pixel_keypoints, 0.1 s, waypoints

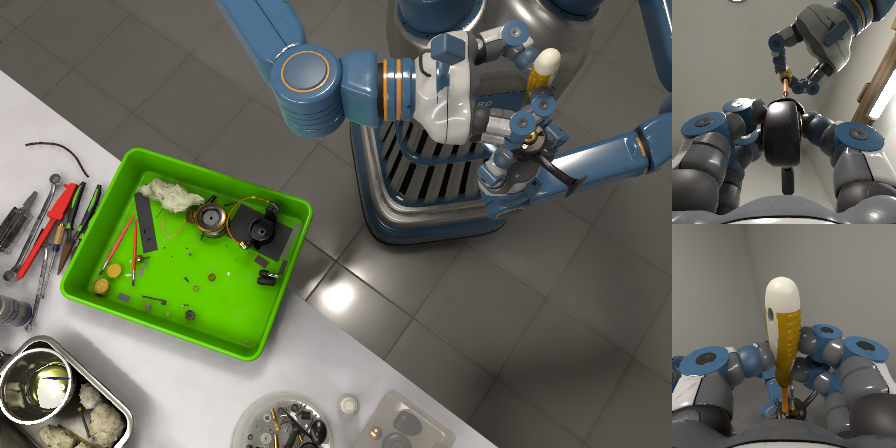R 191 -133 504, 99 -1 -11, -1 99 -12, 12, tips 0 -18 107, 15 17 109, -15 16 108. L 230 -98 649, -20 -22 -96, -78 63 2, 23, tips 0 23 115, 15 -22 117, -15 -22 117. Camera 901, 0 -31 -95

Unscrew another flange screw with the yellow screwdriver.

R572296500697275498697305501t500509493i500491495m500494497 L672425498675391498693369498t500484491i492513493m508512494
